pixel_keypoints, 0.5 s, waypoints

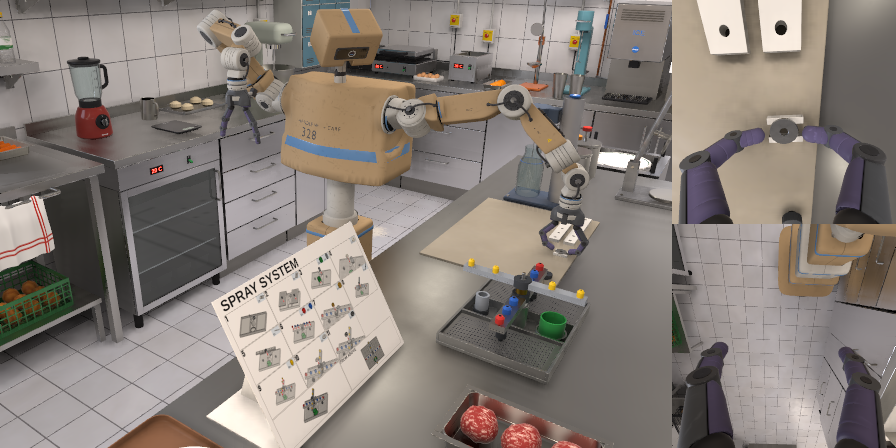R -302 -278 1841, -1 92 40, 83 23 -51, 126, tips 0 -74 146, 0 74 147. L 664 84 1724, -1 92 40, 82 23 -52, 39, tips 0 27 130, 0 -28 130. Base. Camera 774, 1 -92 -40

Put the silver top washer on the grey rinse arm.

R402311500387362500421373500 L729486501731545502714538499t500499500i500509500
